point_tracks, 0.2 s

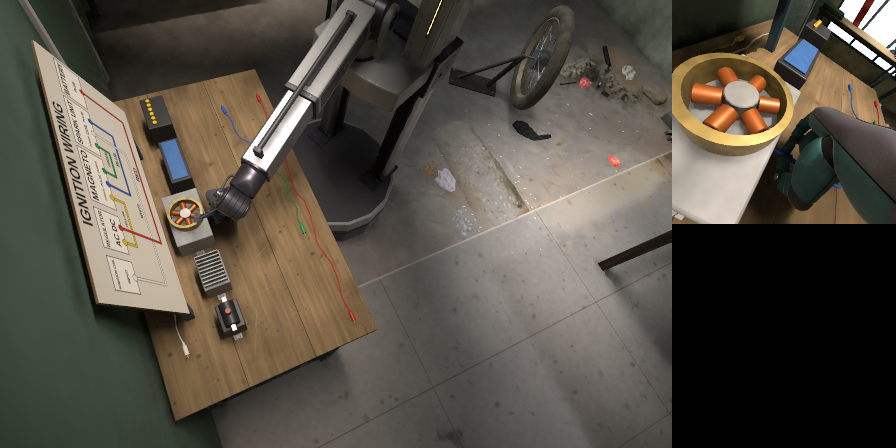R -359 -24 1244, -22 56 80, -41 -79 44, 0, tips 17 38 104, 19 57 104, 7 32 71, -8 29 64, -17 31 56. Base. Camera 2019, 14 -40 -91
0: (214.0, 189.7, 1.148)
1: (215.4, 217.5, 1.240)
2: (213.5, 212.3, 1.249)
3: (0.017, 0.038, 0.104)
4: (0.019, 0.057, 0.104)
5: (0.007, 0.032, 0.071)
6: (-0.008, 0.029, 0.064)
7: (-0.017, 0.031, 0.056)
base: (0.000, 0.000, 0.000)

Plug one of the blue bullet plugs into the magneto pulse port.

0: (213.2, 190.0, 1.147)
1: (214.6, 217.8, 1.239)
2: (212.7, 212.5, 1.248)
3: (0.020, 0.056, 0.089)
4: (0.022, 0.042, 0.095)
5: (0.007, 0.032, 0.070)
6: (-0.008, 0.028, 0.063)
7: (-0.017, 0.031, 0.058)
